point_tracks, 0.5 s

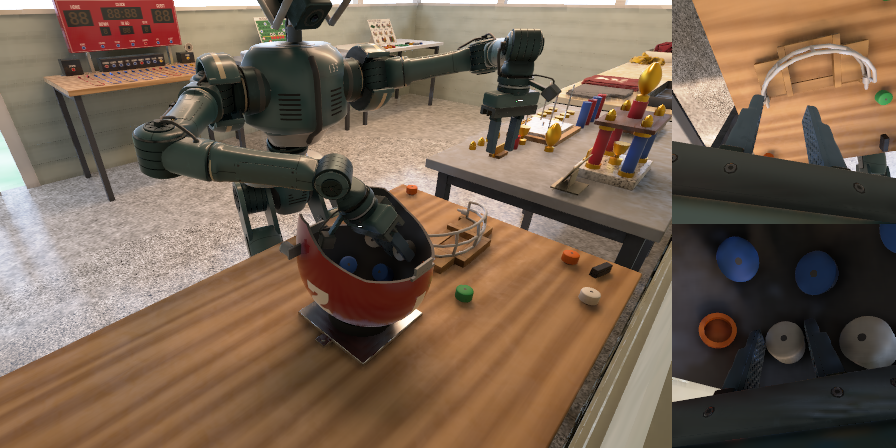R 122 53 737, 60 64 48, -52 -14 84, 41. L 375 -177 868, 0 87 50, -94 17 -29, 40. Base. Camera 556, 0 -86 -51
0: (362.6, 210.1, 0.679)
1: (408.5, 253.8, 0.711)
2: (387.8, 247.6, 0.762)
10: (511.5, 90.7, 0.808)
11: (488.5, 146.8, 0.859)
12: (509.9, 144.0, 0.877)
base: (0.000, 0.000, 0.000)

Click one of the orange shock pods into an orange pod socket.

0: (354.7, 211.6, 0.670)
1: (401.4, 256.0, 0.703)
2: (381.1, 249.2, 0.754)
10: (514.1, 98.8, 0.810)
11: (492.6, 156.1, 0.855)
12: (516.9, 150.3, 0.881)
